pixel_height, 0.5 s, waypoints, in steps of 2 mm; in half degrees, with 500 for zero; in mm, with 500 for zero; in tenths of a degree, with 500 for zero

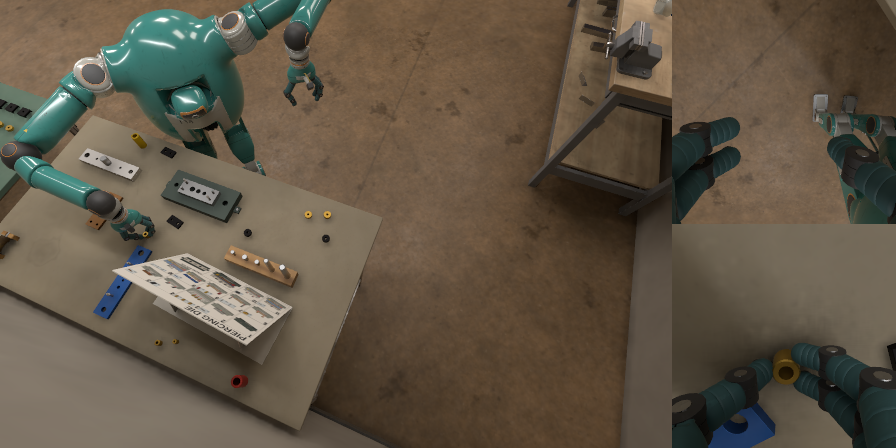R -700 1109 456, 0 100 0, 79 1 61, 12, tips 0 -16 146, 12 13 147, -12 14 148. L -129 911 870, 0 100 -1, -92 -1 -38, 61, tips 0 40 145, 12 -39 146, -12 -39 146. Base. Camera 1983, -2 92 40, 100 2 0

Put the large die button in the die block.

R143233437500498500488t500508497i500497498m500493497 L304097536500500499501t500501500i500500500m500500500 B500500500
